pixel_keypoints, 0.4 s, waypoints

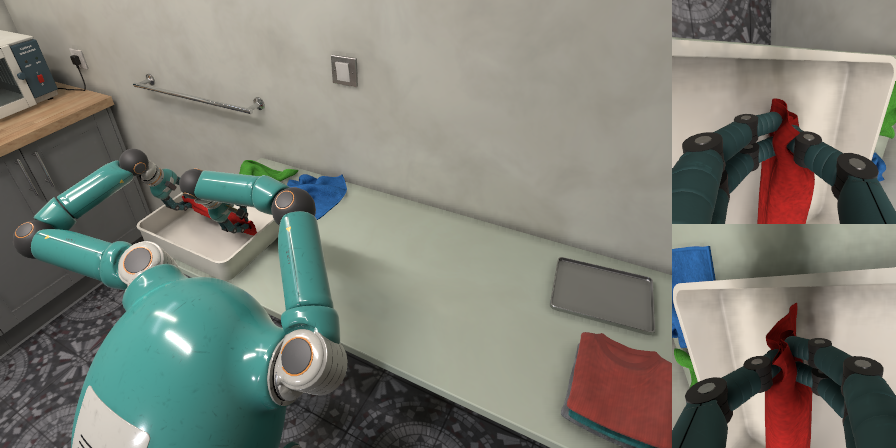R -265 -7 1353, 33 39 86, -43 88 -23, 0, tips 0 -7 145, 12 8 146, -12 11 145. L -460 -73 1461, 33 39 86, 42 -87 23, 0, tips 0 6 146, 12 -10 146, -12 -9 147. Base. Camera 899, -6 -79 -61

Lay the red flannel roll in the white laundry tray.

R397476538420491536418500537t500515492i500489495m500491496 L339445535366461534362471535t500482491i500512494m500514494 B500500500
